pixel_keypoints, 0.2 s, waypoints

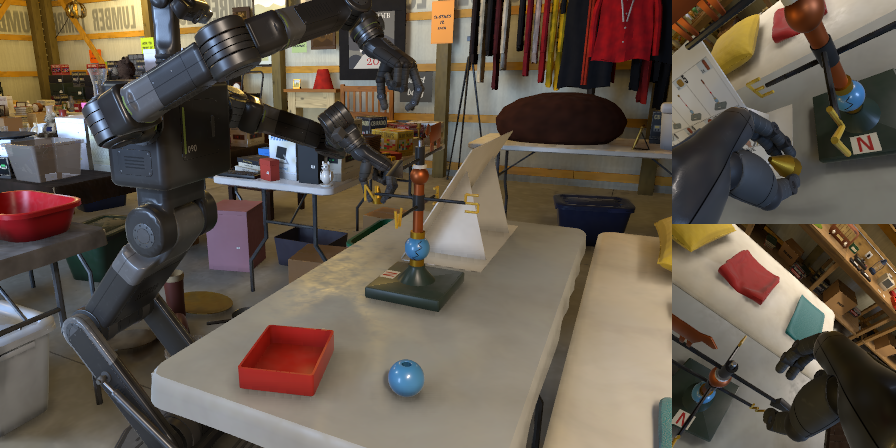R 131 -255 1143, 0 96 28, 88 13 -46, 42, tips 15 18 124, 24 75 125, 6 75 125, -10 40 66, -21 40 60. L 105 -68 1364, 2 96 27, -99 -2 12, 17, tips 15 -30 124, 24 -62 125, 6 -63 125, -10 -43 56, -22 -42 51. Base. Camera 510, -1 -96 -27

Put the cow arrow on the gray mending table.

R579231520563317521592318519t500500500i500500500m500499500r500500500l500499500 L538417528534485526542485530t502480493i498510497m500509496r500499500l500500500 B500500500
